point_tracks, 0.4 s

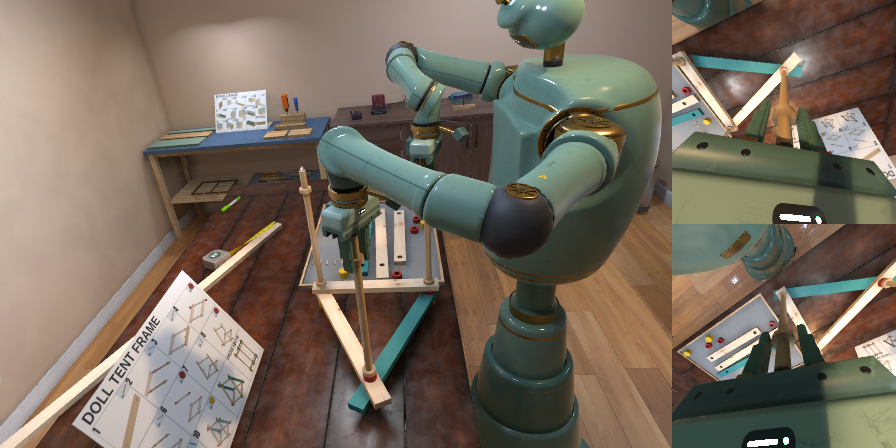R 220 -97 1073, 11 87 48, -42 48 -77, 37. L 38 66 825, 12 87 48, -63 44 -64, 37. Base. Camera 825, -12 -87 -48
0: (425.3, 134.9, 1.015)
1: (429.2, 178.2, 1.094)
2: (423.0, 187.8, 1.051)
10: (349.0, 200.5, 0.768)
11: (346.4, 266.0, 0.807)
12: (364.6, 251.0, 0.843)
base: (0.000, 0.000, 0.000)

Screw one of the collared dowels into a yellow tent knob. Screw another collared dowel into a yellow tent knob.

0: (425.3, 135.1, 1.015)
1: (427.3, 181.4, 1.080)
2: (425.1, 184.8, 1.065)
10: (348.8, 201.1, 0.768)
11: (354.0, 261.9, 0.817)
12: (357.3, 256.0, 0.833)
